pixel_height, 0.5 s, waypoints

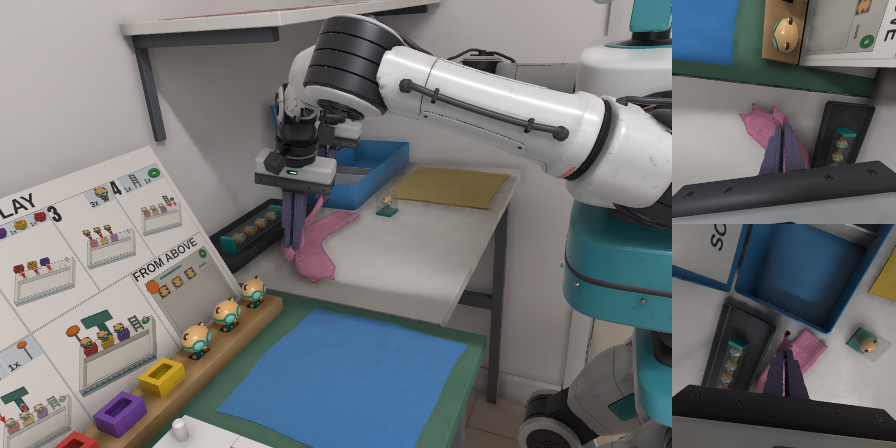R -61 394 1081, -19 98 0, 96 19 -19, 4. L -109 394 845, -15 97 17, -97 -19 18, 4. Base. Camera 459, -3 40 92, 100 8 0

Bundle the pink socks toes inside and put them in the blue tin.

R338208028491500481502 L314258027491500482496
